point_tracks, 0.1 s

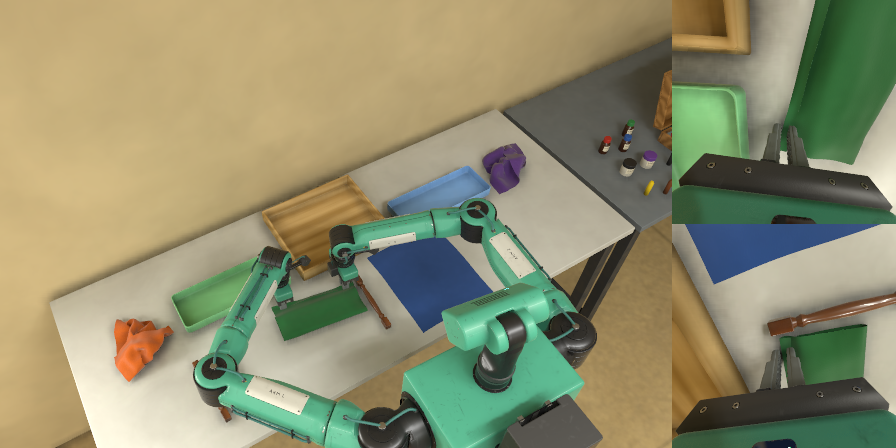R 25 178 1871, 3 63 78, 40 70 -59, 9. L -160 234 1830, 2 64 77, 39 70 -60, 10. Base. Camera 1566, -2 -64 -77
0: (342.4, 258.7, 1.778)
1: (341.4, 278.2, 1.880)
2: (345.3, 285.6, 1.863)
10: (277.1, 278.8, 1.738)
11: (282.6, 306.0, 1.822)
12: (279.2, 298.1, 1.839)
base: (0.000, 0.000, 0.000)

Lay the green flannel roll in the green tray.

0: (341.9, 257.6, 1.781)
1: (340.9, 277.2, 1.882)
2: (344.9, 284.6, 1.865)
10: (276.5, 277.8, 1.741)
11: (282.0, 304.9, 1.824)
12: (278.6, 297.1, 1.842)
